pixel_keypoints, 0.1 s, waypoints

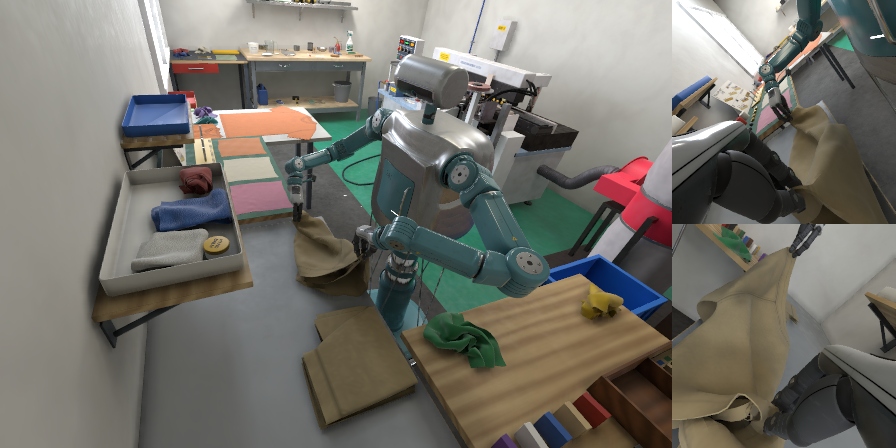R -162 -24 1344, -7 91 42, 12 42 -90, 0, tips 15 36 125, 21 50 126, 4 51 126. L 81 89 980, -17 70 69, 56 65 -51, 0, tips 15 -34 125, 22 -49 125, 4 -48 126. Base. Camera 860, 7 -80 -59

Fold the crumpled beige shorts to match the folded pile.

R462450500t502516493i500496497m500502497 L535498495t504464483i496522489m501512493 B500500500
